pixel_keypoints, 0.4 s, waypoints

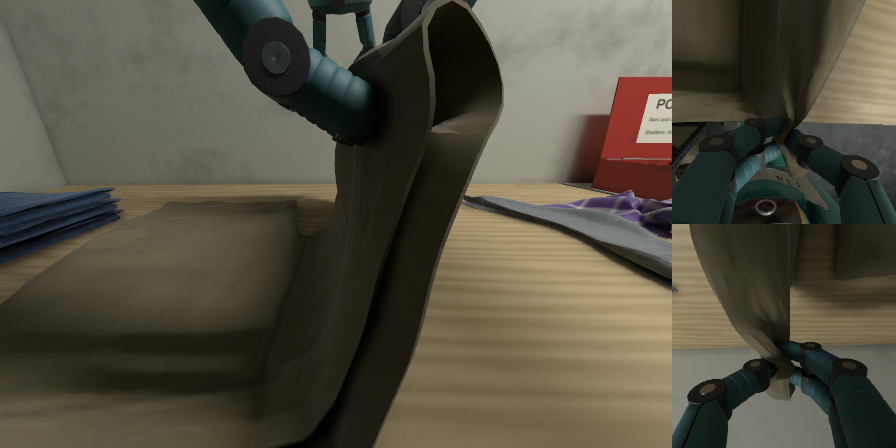R 12 -241 403, 6 65 76, -100 4 4, 0, tips 0 -9 145, 12 4 146, -12 4 146. L 9 -43 77, 17 92 36, 98 -18 -1, 0, tips 0 8 144, 12 -6 147, -12 -6 146. Base. Head 0 20. Camera 958, 0 -94 -34

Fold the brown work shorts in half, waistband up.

R502139501511285501499286501t500530481i500476486m500477486 L405019481552290489491306490t500472481i500526485m500523487 B500548501 E500501
